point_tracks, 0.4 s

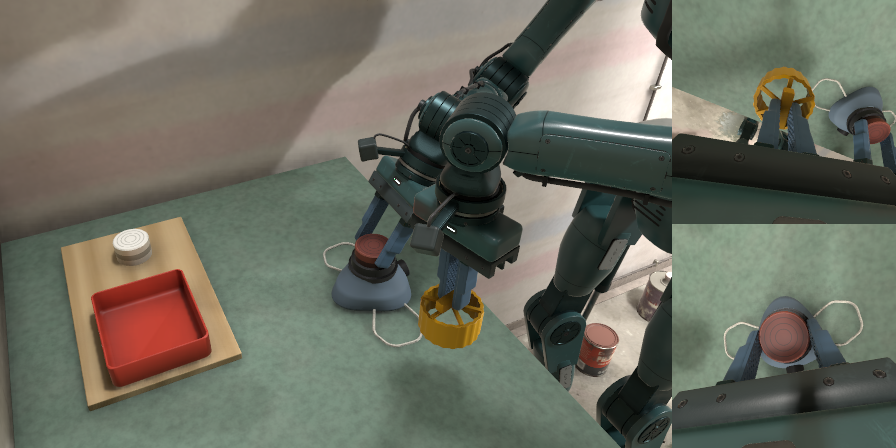R 56 33 878, -44 82 36, -43 -55 72, 54. L 136 80 696, 1 79 61, -63 -47 62, 11. Base. Camera 649, 0 -79 -61
0: (413.6, 175.4, 0.834)
1: (385.5, 260.5, 0.852)
2: (361.5, 231.2, 0.905)
10: (466.2, 207.6, 0.624)
11: (443.3, 284.8, 0.706)
12: (463.6, 299.2, 0.687)
base: (0.000, 0.000, 0.000)

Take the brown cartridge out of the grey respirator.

0: (412.4, 159.4, 0.820)
1: (382.2, 244.2, 0.841)
2: (361.1, 219.2, 0.886)
10: (466.3, 207.7, 0.623)
11: (446.9, 287.4, 0.702)
12: (460.0, 296.7, 0.690)
